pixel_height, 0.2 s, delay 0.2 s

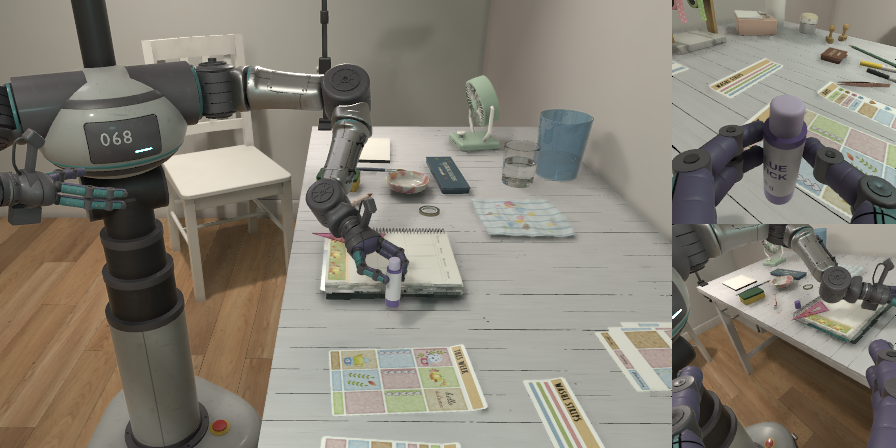R -297 272 652, 63 26 73, 74 9 -67, 83, tips 0 -50 96, 8 49 97, -8 49 97. L 77 417 676, 52 27 -81, -85 0 -53, 17, tips 0 14 96, 8 -14 97, -8 -14 97. Camera 514, 0 45 89, 100 0 0

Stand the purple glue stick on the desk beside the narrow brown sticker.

R096184242 L332290071501528501485t500494498i500505499m500505499
